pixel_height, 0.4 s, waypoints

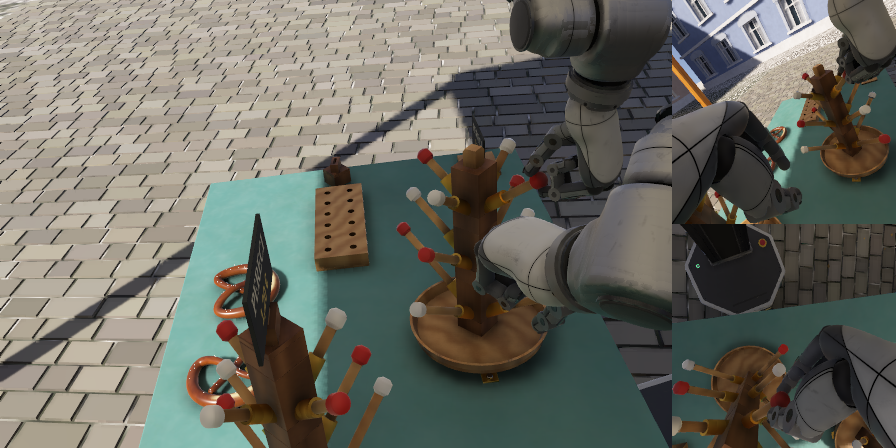R 199 449 742, -55 64 53, 46 77 -45, 6, tips 16 36 134, 17 66 135, 7 49 68, -11 46 60. L 129 450 512, 0 96 30, 50 26 -83, 12, tips 15 -31 134, 16 -71 136, 7 -47 80, -11 -44 71. Base. Camera 772, -7 54 84, 99 13 0

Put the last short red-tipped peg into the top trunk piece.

R530184310501500501494t499513496i502487496m500500500r500499500 L526304322500500500501t500500500i500500500m500500500r500500500 B500500500
